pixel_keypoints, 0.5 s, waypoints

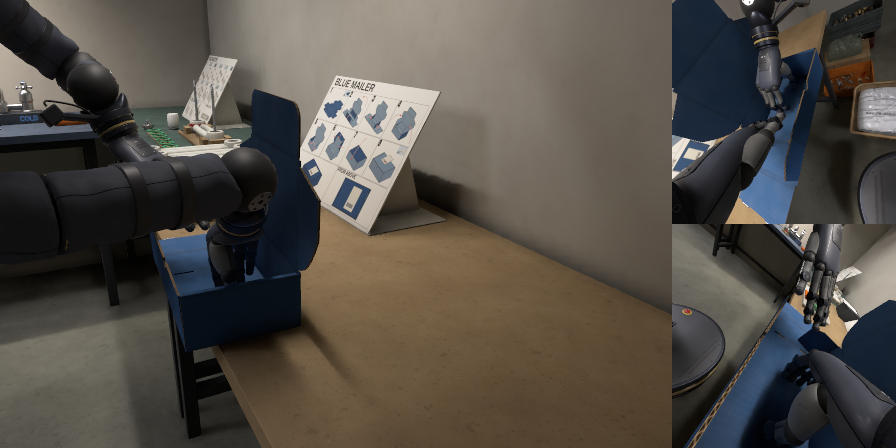R -155 100 751, 0 94 35, -37 -33 87, 64, tips 16 5 124, 20 83 125, 4 85 124, -13 86 122, -27 88 109. L -310 -4 851, -13 91 38, -93 -24 27, 29, tips 57 -103 74, 26 -141 100, 5 -153 102, -18 -147 96, -39 -121 88. Base. Camera 1170, 1 -94 -34

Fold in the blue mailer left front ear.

R384499503395635505384597500t499505500i501502500m501501501r500501500l500500500 L270359447234449441264473457t500500500i500497496m499500500r500500500l500498498 B500500500
